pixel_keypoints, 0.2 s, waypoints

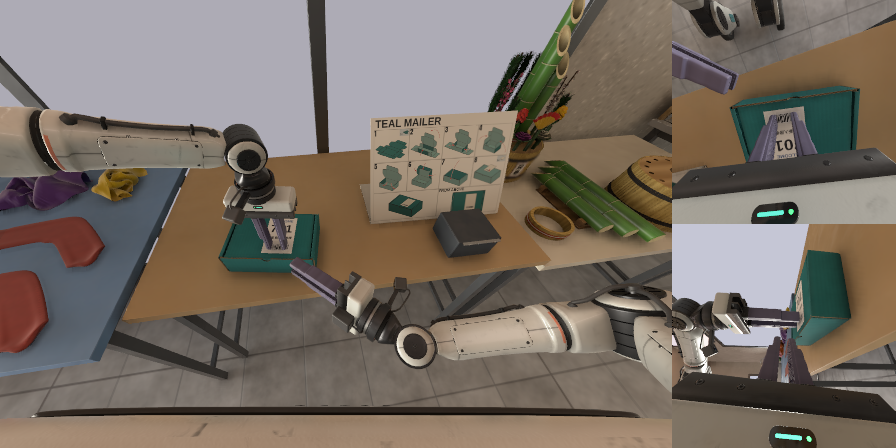R -80 93 478, -81 -41 42, 0 72 69, 14. L -147 47 554, -1 64 77, -100 -2 1, 26. Base. Head 0 50. Camera 541, 0 -64 -77

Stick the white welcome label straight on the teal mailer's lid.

R508609502461556502463570502 L430482521432531516450531516 B501500500 E501500
